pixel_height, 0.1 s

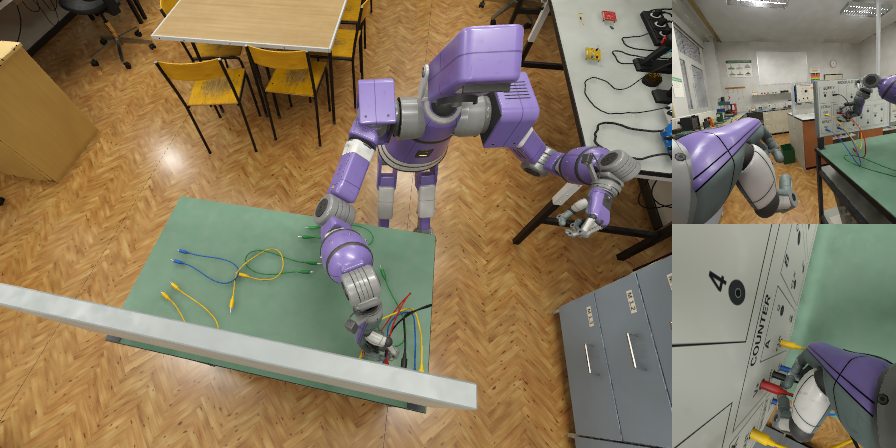R 94 805 86, 67 42 -62, -50 86 4, 5, tips 17 32 106, 18 61 108, 6 44 69, -10 41 62. L 587 792 412, -60 75 -26, 12 41 90, 10, tips 18 -29 106, 17 -65 108, 6 -43 74, -10 -40 66. Base. Camera 1018, -4 87 49, 100 4 0

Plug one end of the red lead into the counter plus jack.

R390359214500500500506t501496502i500505501m500500503r500499504 L549246213504485501500t500500500i500500500m500500500r500500499
